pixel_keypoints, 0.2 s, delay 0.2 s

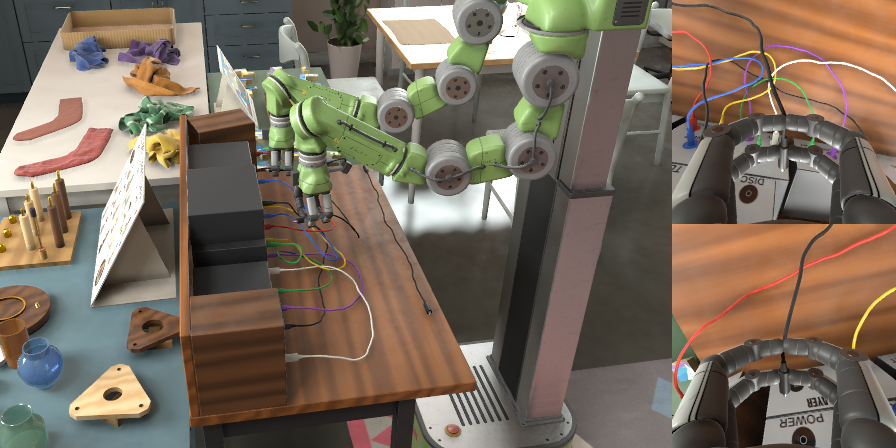R -146 -140 2008, 0 85 53, -1 53 -85, 0, tips 18 -6 130, 18 6 130, -18 11 129, -18 -11 129. L -50 -6 1632, 0 85 53, 36 49 -79, 0, tips 19 6 130, 18 -4 130, -18 -11 129, -18 11 129. Base. Camera 1022, 1 -85 -53

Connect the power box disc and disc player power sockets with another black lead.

R440389511442444511443449511t500514490i500477483m500479486r500521486 L457420514459494513457486514t500486489i500522483m500521485r500478486 B500500500
